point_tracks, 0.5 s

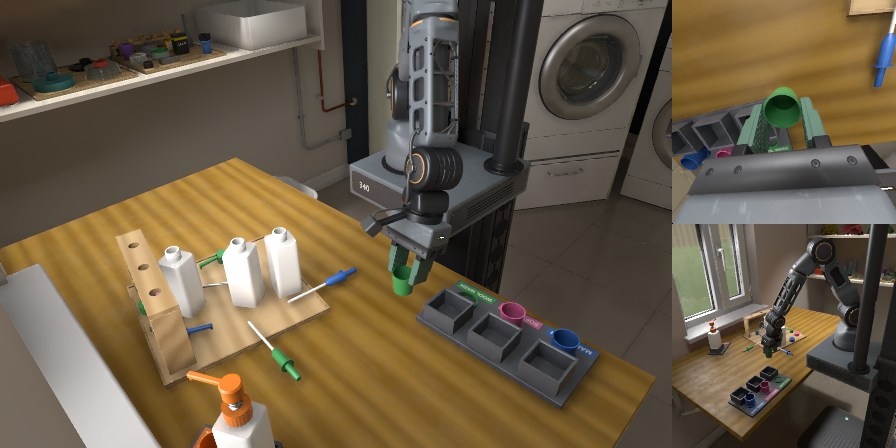R 127 81 835, -15 90 40, -63 -40 67, 39. Base. Camera 647, -5 -83 -55
0: (422.6, 206.6, 0.787)
1: (419.7, 277.0, 0.815)
2: (395.1, 261.3, 0.855)
base: (0.000, 0.000, 0.000)

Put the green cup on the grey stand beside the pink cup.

0: (486.7, 197.3, 0.806)
1: (483.5, 266.0, 0.835)
2: (456.1, 252.9, 0.871)
